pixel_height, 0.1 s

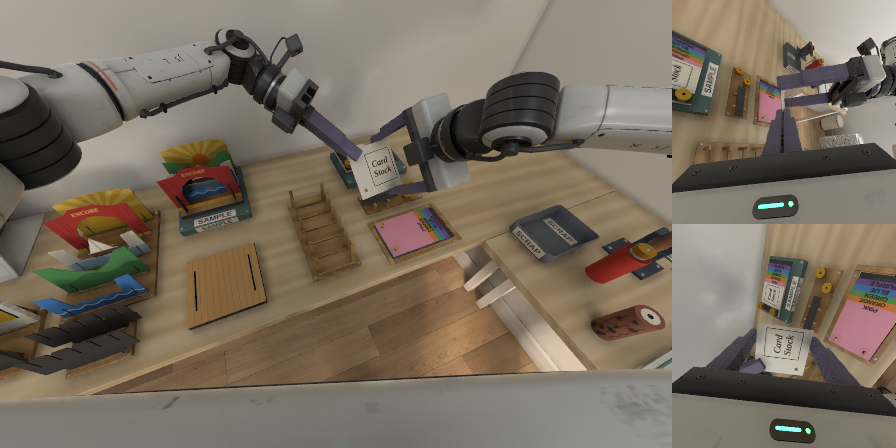R 105 329 393, -32 75 58, 35 67 -66, 100. L 34 306 396, 79 55 -26, 33 -74 -58, 1. Base. Head -2 54. Camera 502, 0 81 59, 100 0 0

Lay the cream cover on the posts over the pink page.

R386163173500500500497 L352153196500500500521 B500500500
